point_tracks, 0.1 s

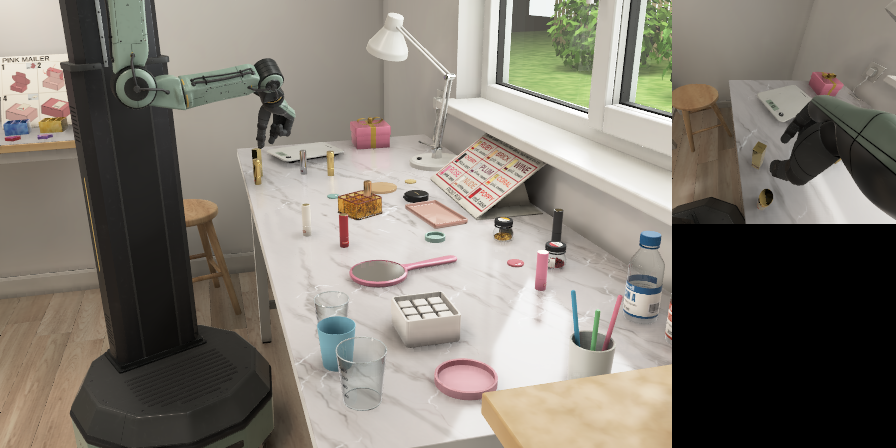R -203 -246 1974, -28 83 48, 47 -31 83, 20, tips 19 29 148, 20 84 150, 8 53 89, -14 48 80. Base. Camera 553, -3 -94 -34
0: (275.9, 102.2, 1.916)
1: (262.2, 141.0, 1.957)
2: (269.7, 138.1, 1.990)
3: (0.019, 0.029, 0.148)
4: (0.020, 0.084, 0.150)
5: (0.008, 0.053, 0.089)
6: (-0.014, 0.048, 0.080)
base: (0.000, 0.000, 0.000)

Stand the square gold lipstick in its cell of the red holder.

0: (275.3, 101.9, 1.920)
1: (261.6, 140.8, 1.959)
2: (268.9, 137.9, 1.993)
3: (0.019, 0.028, 0.148)
5: (0.007, 0.053, 0.090)
